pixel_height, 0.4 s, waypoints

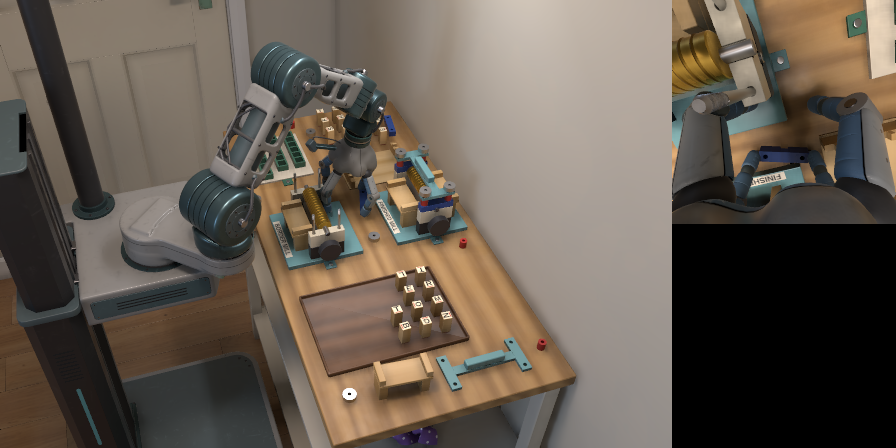R 20 1111 1308, -16 99 -1, 67 11 74, 102, tips 0 -58 158, 54 0 158, 0 64 157, -63 0 157. Base. Camera 1141, 0 68 74, 100 0 0

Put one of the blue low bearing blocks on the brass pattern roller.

R343184063500500501485t500501500i504500500m500492500r508500500 B500500500
